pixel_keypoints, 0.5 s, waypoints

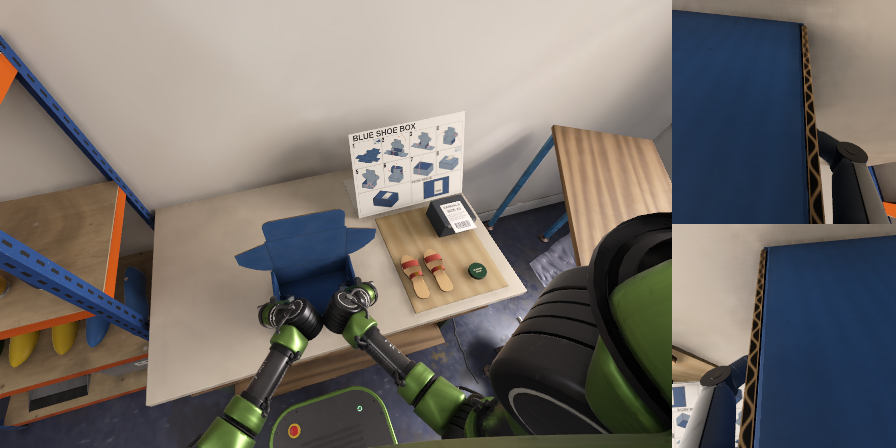R 51 191 950, -14 0 99, -97 21 -13, 7, tips 0 -15 144, 12 9 144, -12 9 148. L -170 234 922, -11 2 99, -98 18 -11, 10, tips 0 14 143, 12 -16 144, -12 -10 146. Base. Head -16 56. Camera 927, 0 -56 -83

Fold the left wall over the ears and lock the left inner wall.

R525601483529583488503591482t500472502i500530503m500531499 L438631481430616480451609485t500515501i500486502m500480500 B500500500 E500500
